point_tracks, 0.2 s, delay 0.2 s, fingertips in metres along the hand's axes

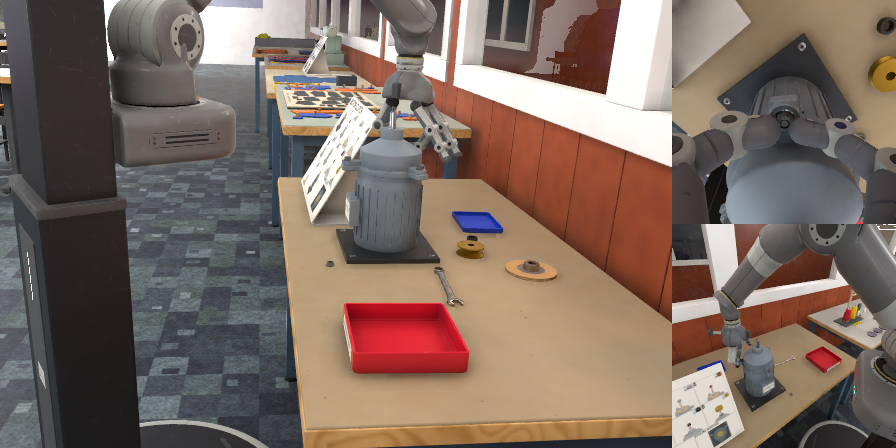R 153 -169 1458, -4 95 31, 84 20 -50, 6, tips 0 -15 158, 30 115 165, 0 14 160, -30 115 165. Base. Camera 488, 4 -95 -31
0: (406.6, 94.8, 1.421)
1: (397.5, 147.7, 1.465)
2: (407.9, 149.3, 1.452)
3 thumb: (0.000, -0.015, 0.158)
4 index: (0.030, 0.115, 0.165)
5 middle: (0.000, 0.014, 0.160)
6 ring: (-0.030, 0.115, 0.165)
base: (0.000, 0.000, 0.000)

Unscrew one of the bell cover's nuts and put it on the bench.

0: (406.3, 94.8, 1.422)
1: (398.4, 148.4, 1.459)
2: (407.1, 148.5, 1.460)
3 thumb: (0.000, -0.013, 0.157)
4 index: (0.030, 0.108, 0.169)
5 middle: (0.000, 0.010, 0.158)
6 ring: (-0.030, 0.108, 0.169)
